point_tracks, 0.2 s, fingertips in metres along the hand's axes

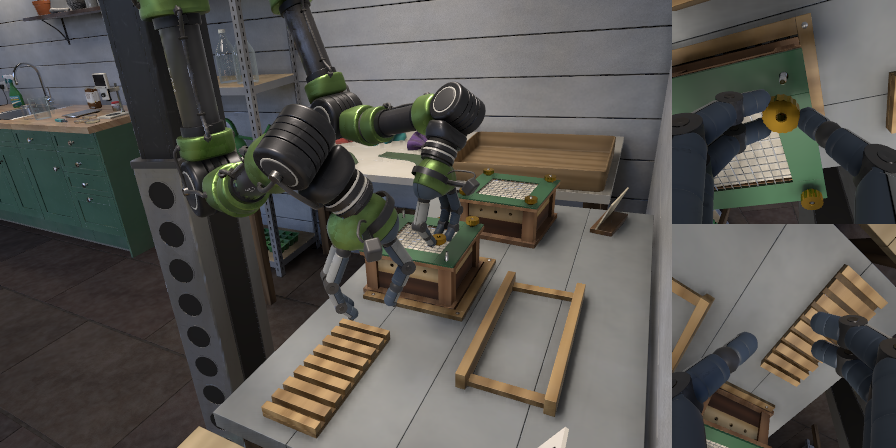R 46 103 660, 11 91 41, -97 18 -14, 39, tips 0 -29 145, 12 28 146, -12 28 146. L 191 22 924, 13 89 43, -75 37 -54, 17, tips 0 18 144, 12 -18 146, -12 -16 145. Base. Camera 565, -10 -91 -40
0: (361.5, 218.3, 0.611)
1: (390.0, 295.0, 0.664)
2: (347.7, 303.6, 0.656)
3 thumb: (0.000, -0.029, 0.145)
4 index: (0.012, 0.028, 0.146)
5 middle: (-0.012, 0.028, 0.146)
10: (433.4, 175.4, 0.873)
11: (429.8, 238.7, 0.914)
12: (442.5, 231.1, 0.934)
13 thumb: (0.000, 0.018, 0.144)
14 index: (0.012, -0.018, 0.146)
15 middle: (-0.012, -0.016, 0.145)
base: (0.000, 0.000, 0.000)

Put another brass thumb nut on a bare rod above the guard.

0: (361.6, 218.4, 0.611)
1: (390.1, 295.0, 0.664)
2: (347.7, 303.6, 0.656)
10: (434.7, 176.0, 0.871)
11: (433.7, 237.7, 0.917)
12: (441.3, 233.1, 0.929)
13 thumb: (0.000, 0.002, 0.139)
14 index: (0.012, -0.003, 0.140)
15 middle: (-0.012, -0.004, 0.140)
